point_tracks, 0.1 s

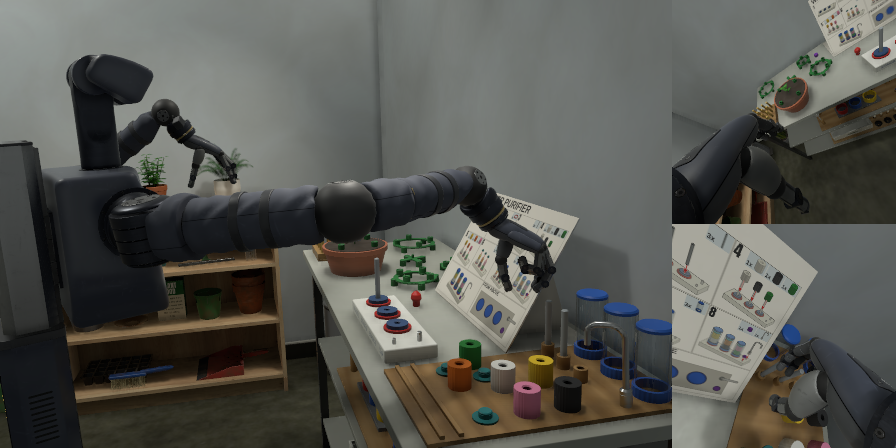R 354 114 1110, 5 98 20, 99 -4 -10, 35, tips 15 21 124, 24 72 126, 6 72 125, -10 40 66, -22 40 59. L -344 -118 1628, 5 98 20, -93 12 -36, 96, tips 15 12 123, 21 -106 124, 4 -106 125, -13 -107 122, -28 -104 102. Base. Camera 502, -5 -98 -20
0: (521.9, 221.3, 1.086)
1: (506.4, 283.5, 1.113)
2: (536.3, 282.8, 1.107)
3: (0.015, 0.021, 0.124)
4: (0.024, 0.072, 0.126)
5: (0.006, 0.072, 0.125)
6: (-0.010, 0.040, 0.066)
7: (-0.022, 0.040, 0.059)
10: (207.4, 137.3, 1.604)
11: (190.3, 182.7, 1.607)
12: (232.0, 178.8, 1.649)
13: (0.015, 0.012, 0.123)
14: (0.021, -0.106, 0.124)
15: (0.004, -0.106, 0.125)
16: (-0.013, -0.107, 0.122)
17: (-0.028, -0.104, 0.102)
base: (0.000, 0.000, 0.000)

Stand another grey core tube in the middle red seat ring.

0: (548.0, 227.1, 1.051)
1: (531.6, 291.3, 1.077)
2: (562.4, 290.5, 1.072)
6: (-0.010, 0.040, 0.065)
10: (207.4, 137.3, 1.604)
11: (190.3, 182.7, 1.607)
12: (232.0, 178.7, 1.648)
base: (0.000, 0.000, 0.001)
